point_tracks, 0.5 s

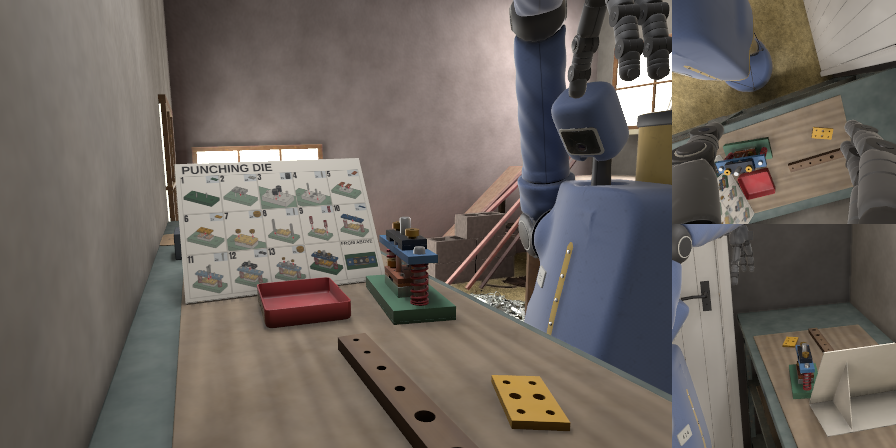R 353 -195 606, 4 99 15, -10 15 -98, 152, tips 0 -92 177, 15 90 178, -15 90 178. Camera 281, -3 -99 -15
0: (610.2, -24.5, 0.588)
1: (577.8, 83.1, 0.691)
2: (641.6, 61.4, 0.521)
3: (0.000, -0.092, 0.177)
4: (0.015, 0.090, 0.178)
5: (-0.015, 0.090, 0.178)

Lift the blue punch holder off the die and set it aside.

0: (601.6, -20.7, 0.586)
1: (595.5, 84.0, 0.680)
2: (610.2, 68.8, 0.526)
